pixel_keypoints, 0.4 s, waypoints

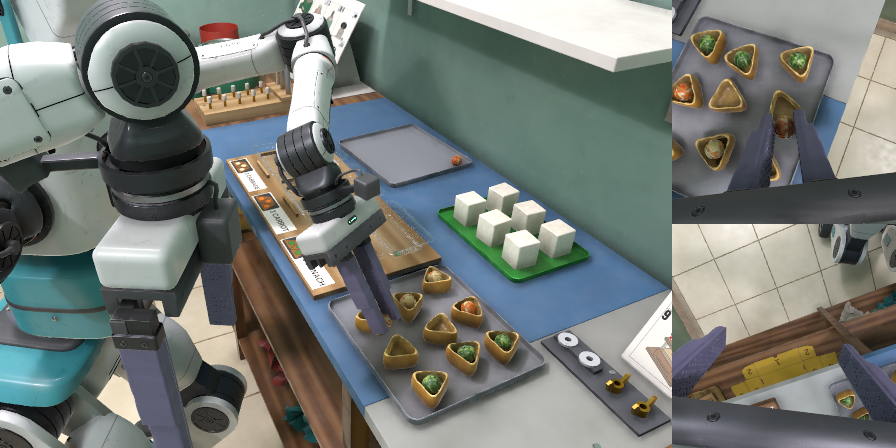R -112 121 465, 1 84 55, 9 -55 83, 128. L 67 132 786, 41 88 23, -58 45 -68, 22. Base. Camera 616, -1 -84 -55

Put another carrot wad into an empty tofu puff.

L529554496557676498570653495
